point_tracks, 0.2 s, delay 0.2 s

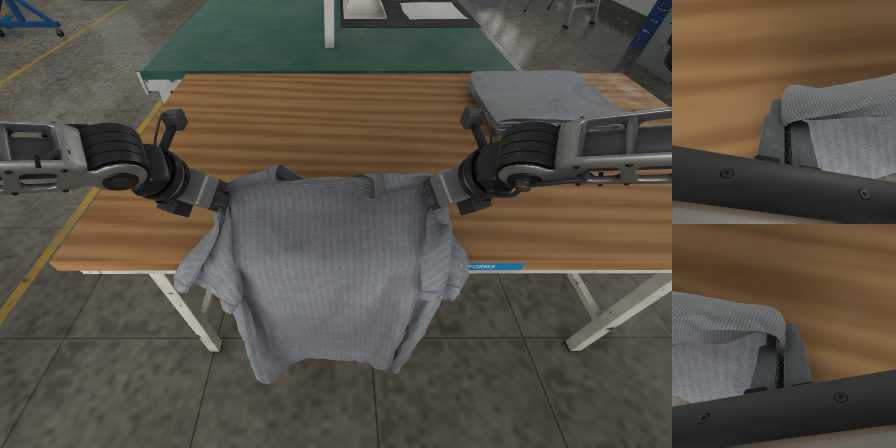R 169 -47 566, -25 15 96, 91 -30 28, 3. L -203 -44 564, 23 15 96, 92 29 -27, 3. Base. Head 0 48. Camera 453, 0 -67 -74
0: (475.8, 176.7, 0.451)
1: (425.0, 198.3, 0.563)
2: (436.0, 194.6, 0.569)
10: (170.2, 178.6, 0.449)
11: (225.2, 199.6, 0.561)
12: (214.6, 196.1, 0.567)
base: (0.000, 0.000, 0.000)
head: (0.000, 0.838)

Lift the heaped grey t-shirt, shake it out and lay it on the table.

0: (466.2, 156.8, 0.486)
1: (419.7, 176.3, 0.599)
2: (429.6, 173.4, 0.605)
10: (180.0, 158.3, 0.483)
11: (230.1, 177.3, 0.596)
12: (221.0, 174.7, 0.602)
